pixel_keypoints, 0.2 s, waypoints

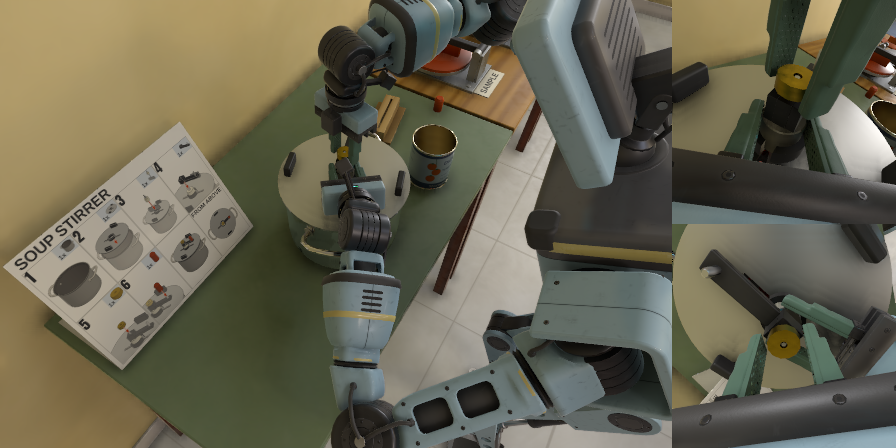R 16 -137 926, 0 60 80, 70 57 -43, 37. L 17 -109 961, -14 -58 80, 99 -11 9, 39. Base. Camera 906, 0 -59 -80

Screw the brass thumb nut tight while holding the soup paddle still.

R509316500495380500520403500 L518466500520414499496418500 B499500500
